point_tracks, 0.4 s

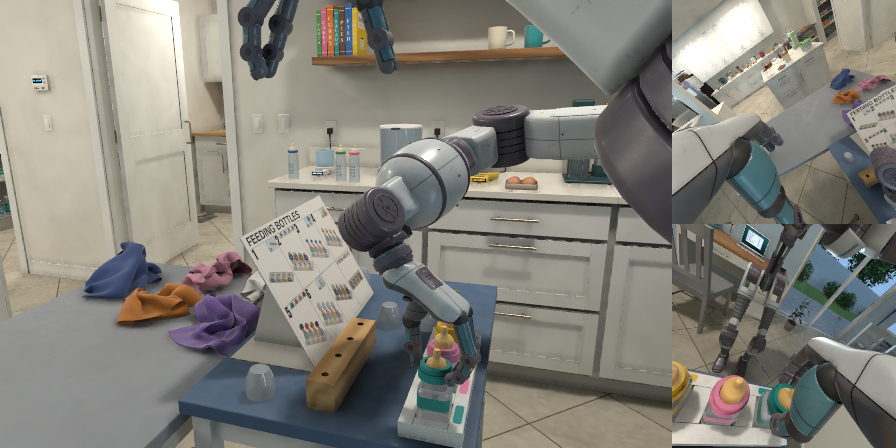R 161 221 820, 1 97 25, 77 15 -62, 47, tips 21 23 153, 30 90 154, 6 90 154. L -14 -182 574, 2 97 25, 96 5 -28, 119, tips 22 14 152, 30 -130 154, 6 -130 154. Base. Camera 535, -2 -97 -25
0: (439.4, 291.8, 0.790)
1: (418.0, 356.1, 0.841)
2: (455.6, 369.4, 0.799)
3: (0.021, 0.023, 0.153)
4: (0.030, 0.090, 0.154)
5: (0.006, 0.090, 0.154)
10: (319.7, -60.0, 0.544)
11: (384.2, 57.0, 0.555)
12: (265.1, 61.5, 0.594)
13: (0.022, 0.014, 0.152)
14: (0.030, -0.130, 0.154)
15: (0.006, -0.130, 0.154)
base: (0.000, 0.000, 0.000)

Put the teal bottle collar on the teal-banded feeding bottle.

0: (439.3, 294.0, 0.791)
1: (422.5, 359.6, 0.837)
2: (451.7, 369.8, 0.805)
3: (0.023, 0.041, 0.150)
4: (0.030, 0.079, 0.152)
5: (0.006, 0.084, 0.153)
10: (320.2, -60.2, 0.545)
11: (384.6, 56.7, 0.555)
12: (265.6, 61.3, 0.594)
